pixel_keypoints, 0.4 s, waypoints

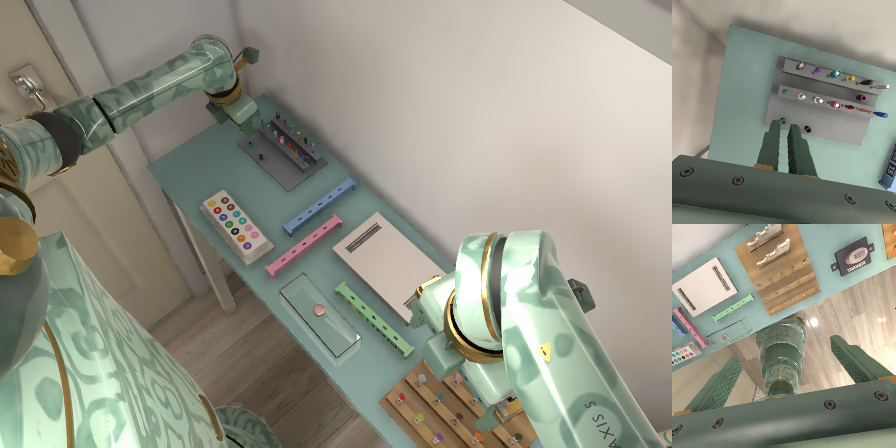R 122 149 568, -1 50 86, 48 76 -43, 110. L -184 -196 1111, 15 37 92, 68 63 -37, 11. Base. Camera 932, 1 -50 -87

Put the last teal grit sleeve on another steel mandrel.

R642653501 L394330540417384536408372536 B500500500
